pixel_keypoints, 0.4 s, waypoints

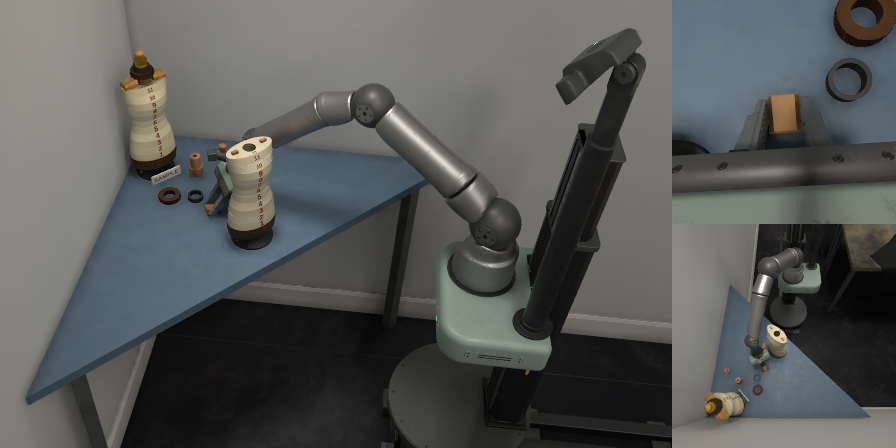R -330 -45 1972, -58 72 38, -38 -65 66, 31. Base. Camera 1364, 6 -72 -69

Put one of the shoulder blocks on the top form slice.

R399407490378466491374450489 B500500500
